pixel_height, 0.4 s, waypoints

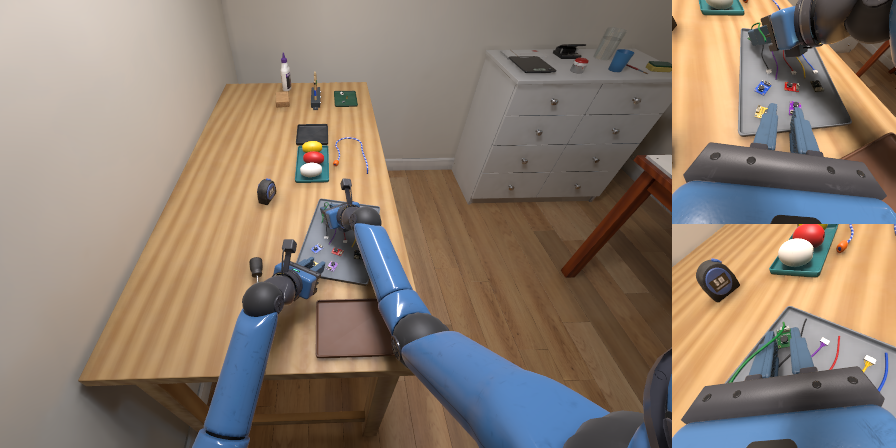R -23 675 716, -43 52 74, 87 3 49, 21. L -52 656 492, 39 51 77, 89 0 -45, 22. Camera 707, 0 72 70, 100 0 0

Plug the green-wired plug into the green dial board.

R327210023501505500479 L314265050500500500500
